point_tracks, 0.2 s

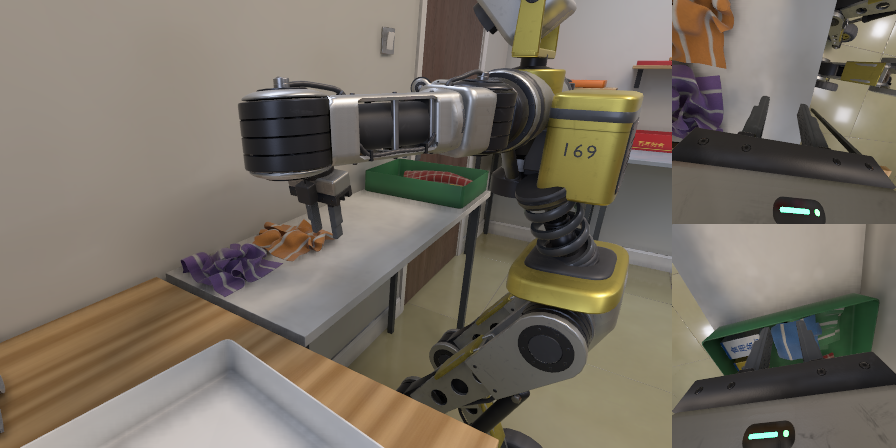R 243 -221 1323, -8 93 35, -81 -27 52, 35. L -18 8 795, 14 84 52, 79 22 -57, 40. Base. Camera 413, 1 -94 -35
0: (416.0, 116.2, 1.281)
1: (418.2, 155.9, 1.309)
2: (402.8, 152.9, 1.337)
10: (315.6, 171.0, 0.732)
11: (338.2, 230.9, 0.778)
12: (314.0, 223.8, 0.812)
base: (0.000, 0.000, 0.000)

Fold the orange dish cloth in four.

0: (408.4, 117.5, 1.246)
1: (411.5, 158.3, 1.269)
2: (395.7, 155.7, 1.298)
10: (312.4, 169.7, 0.741)
11: (335.0, 229.0, 0.787)
12: (311.1, 222.0, 0.821)
